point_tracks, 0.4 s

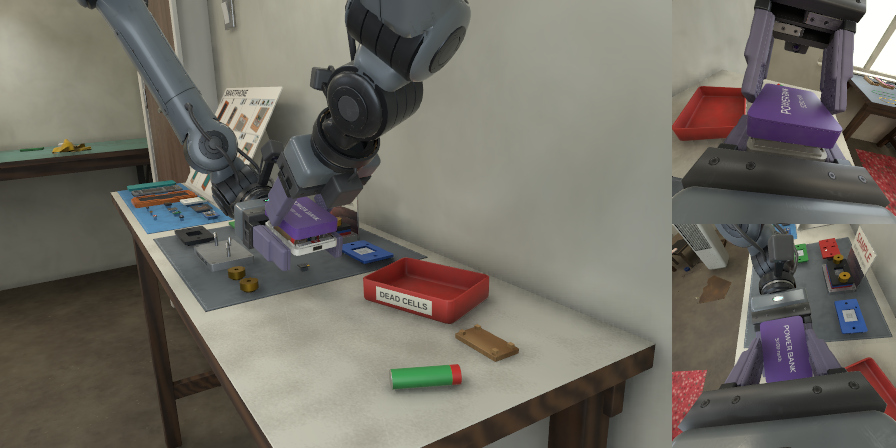R -44 -21 645, -38 47 80, 84 -19 51, 59. L -33 32 647, 54 39 -74, -84 19 -52, 63. Base. Camera 277, -5 -96 -27
0: (336.5, 149.0, 0.550)
1: (270.2, 211.4, 0.625)
2: (326.3, 200.2, 0.666)
10: (264.8, 212.4, 0.736)
11: (278.0, 256.3, 0.625)
12: (336.3, 242.1, 0.668)
base: (0.000, 0.000, 0.000)

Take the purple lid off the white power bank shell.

0: (317.3, 127.2, 0.495)
1: (273.3, 196.6, 0.590)
2: (328.7, 190.3, 0.607)
10: (265.3, 212.3, 0.735)
11: (285.3, 254.7, 0.629)
12: (330.9, 243.5, 0.663)
